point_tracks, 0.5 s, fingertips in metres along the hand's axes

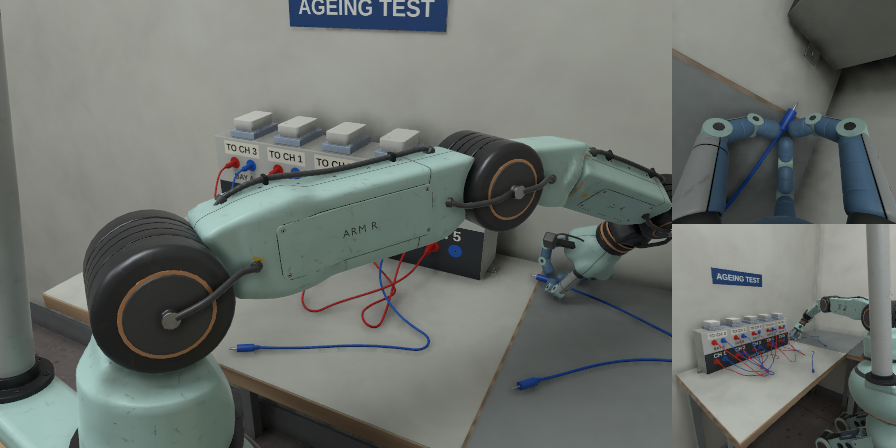R 392 101 1011, -32 50 80, 49 -63 60, 12, tips 0 -13 132, 12 7 133, -11 9 133. Base. Camera 546, -3 -90 -43
0: (596.6, 247.8, 0.915)
1: (548.1, 284.8, 1.002)
2: (552.6, 272.6, 1.021)
3 thumb: (0.000, -0.013, 0.132)
4 index: (0.012, 0.007, 0.133)
5 middle: (-0.011, 0.009, 0.133)
base: (0.000, 0.000, 0.000)

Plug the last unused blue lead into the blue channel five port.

0: (595.7, 251.6, 0.919)
1: (547.9, 285.3, 1.010)
2: (550.8, 277.6, 1.021)
3 thumb: (0.000, -0.008, 0.131)
4 index: (0.006, 0.004, 0.130)
5 middle: (-0.005, 0.003, 0.131)
